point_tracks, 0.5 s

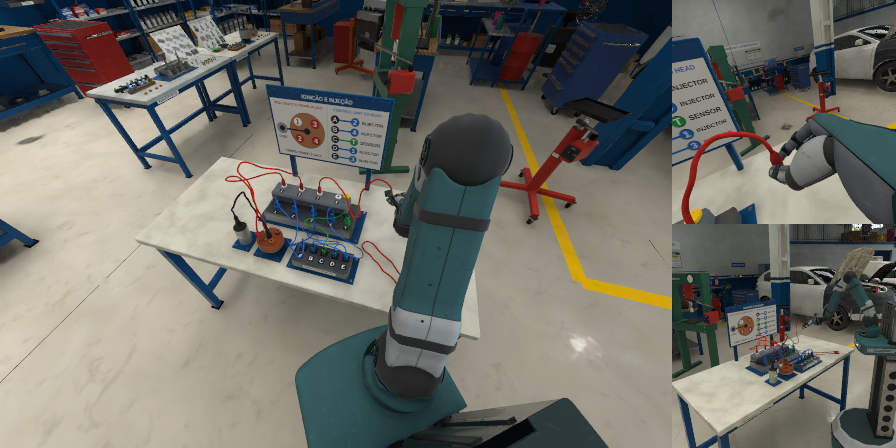R 203 -91 863, -41 -15 90, 86 -41 32, 1, tips 16 36 124, 17 60 126, 7 45 63. Base. Head -19 49. Camera 1622, 0 -65 -76
0: (414.5, 200.1, 0.755)
1: (388.7, 199.0, 0.860)
2: (393.3, 196.8, 0.866)
3: (0.016, 0.036, 0.124)
4: (0.017, 0.060, 0.126)
5: (0.007, 0.045, 0.063)
base: (0.000, 0.000, 0.000)
head: (-0.337, 0.860)

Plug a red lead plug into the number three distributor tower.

0: (414.0, 200.2, 0.755)
1: (388.3, 198.9, 0.860)
2: (392.6, 196.9, 0.866)
3: (0.019, 0.046, 0.121)
4: (0.017, 0.048, 0.122)
5: (0.006, 0.045, 0.063)
